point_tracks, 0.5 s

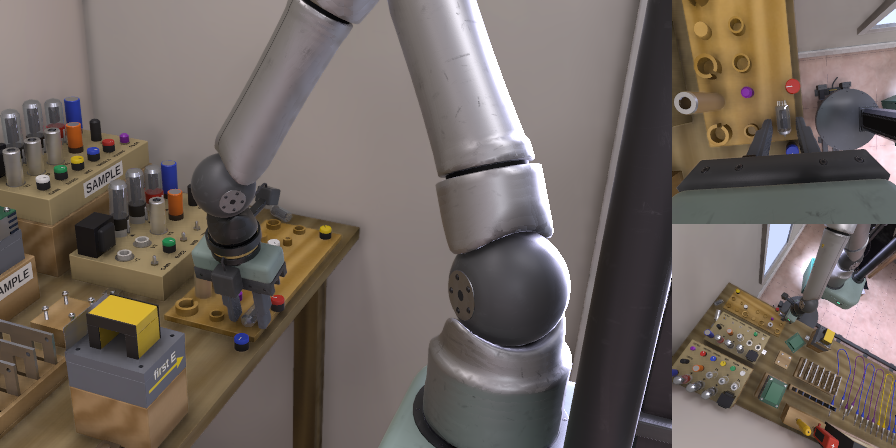R -118 123 1171, 7 76 65, 93 19 -33, 34. Camera 660, 3 -90 -44
0: (235.4, 248.1, 1.094)
1: (231.0, 308.9, 1.180)
2: (266.1, 317.7, 1.163)

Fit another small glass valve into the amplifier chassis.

0: (235.4, 248.1, 1.094)
1: (241.8, 311.6, 1.175)
2: (254.9, 314.9, 1.168)
